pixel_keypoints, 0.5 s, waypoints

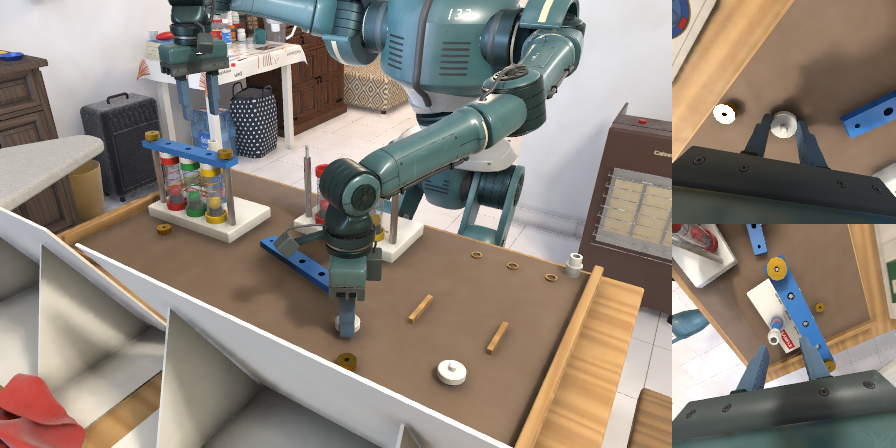R -249 -209 994, 0 88 47, -75 31 -58, 43. L 17 136 777, 0 88 48, 6 -48 87, 34. Base. Camera 526, 0 -88 -48

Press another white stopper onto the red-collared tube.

R357229500380325500350335500 L512504488511608470511619508 B500500500
